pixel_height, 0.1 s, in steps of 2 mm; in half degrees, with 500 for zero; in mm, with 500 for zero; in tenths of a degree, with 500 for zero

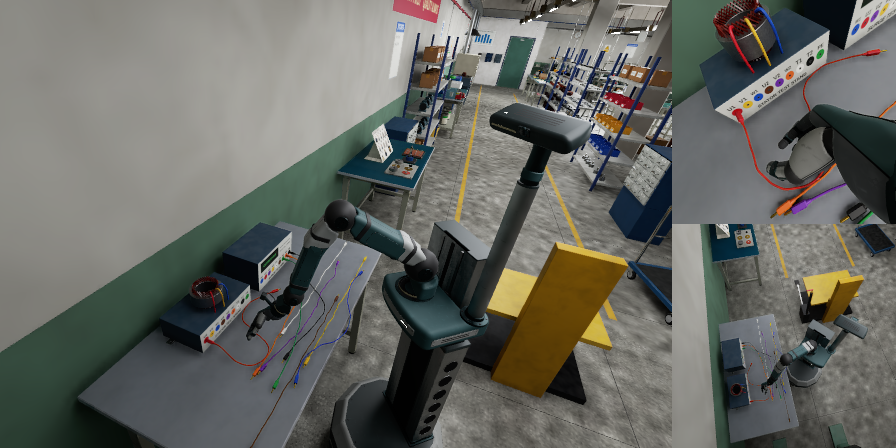R -233 1007 854, -52 59 -62, -31 55 78, 13, tips 15 27 124, 15 67 125, 7 43 74. Base. Camera 1108, 4 51 86, 100 -8 0

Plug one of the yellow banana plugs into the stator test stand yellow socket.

R263336050518476504500t500500500i500500500m500500499
